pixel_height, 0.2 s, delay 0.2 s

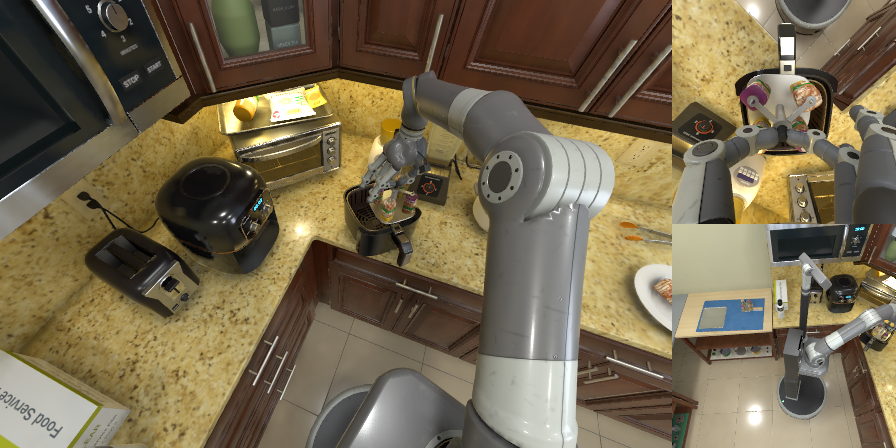R 181 618 601, -5 100 -3, -95 -5 -31, 6, tips 0 -18 158, 30 94 176, 0 12 160, -30 94 177. Base. Head 37 54. Camera 932, 0 81 59, 100 0 0

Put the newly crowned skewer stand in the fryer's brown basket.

R385175315501492500494t500513492i500500500m500478485r500500500 B500500500
